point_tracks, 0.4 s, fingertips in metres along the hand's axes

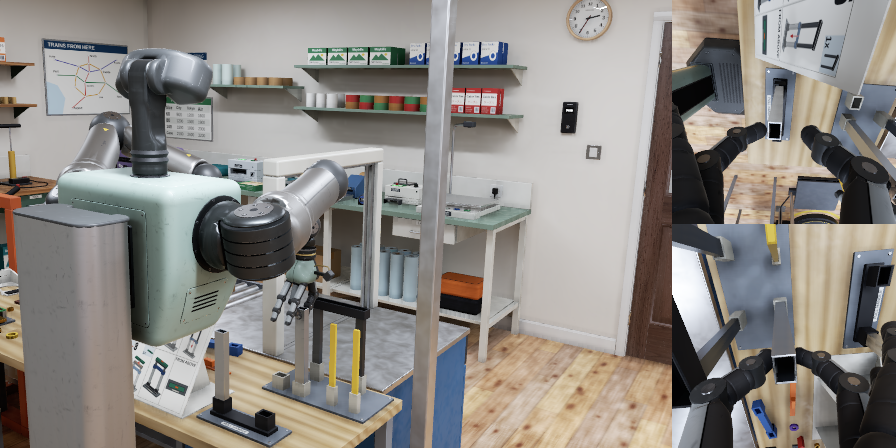R -88 232 1728, -4 98 17, -56 12 -82, 13, tips 0 -16 144, 23 90 139, 0 15 146, -23 90 139. L -302 197 1627, -1 98 17, 57 -14 81, 32, tips 0 25 145, 23 -97 134, 0 -24 147, -23 -98 133. Base. Camera 814, 2 -98 -20
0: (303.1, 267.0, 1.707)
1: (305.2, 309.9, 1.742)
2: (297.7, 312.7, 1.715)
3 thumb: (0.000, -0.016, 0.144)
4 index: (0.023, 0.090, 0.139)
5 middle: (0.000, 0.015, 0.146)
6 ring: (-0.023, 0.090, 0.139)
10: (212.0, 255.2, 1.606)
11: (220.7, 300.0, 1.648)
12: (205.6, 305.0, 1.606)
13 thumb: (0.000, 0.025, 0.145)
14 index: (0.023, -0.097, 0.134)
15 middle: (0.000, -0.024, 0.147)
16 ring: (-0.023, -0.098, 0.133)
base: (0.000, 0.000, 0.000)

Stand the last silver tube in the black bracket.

0: (295.3, 253.2, 1.665)
1: (296.1, 298.0, 1.694)
2: (291.3, 299.7, 1.678)
3 thumb: (0.000, 0.011, 0.129)
4 index: (0.023, 0.079, 0.144)
5 middle: (0.000, -0.026, 0.119)
6 ring: (-0.023, 0.079, 0.145)
10: (210.1, 249.9, 1.607)
11: (218.3, 294.4, 1.652)
12: (203.4, 299.4, 1.610)
14 index: (0.023, -0.103, 0.129)
16 ring: (-0.023, -0.102, 0.129)
base: (0.000, 0.000, -0.001)
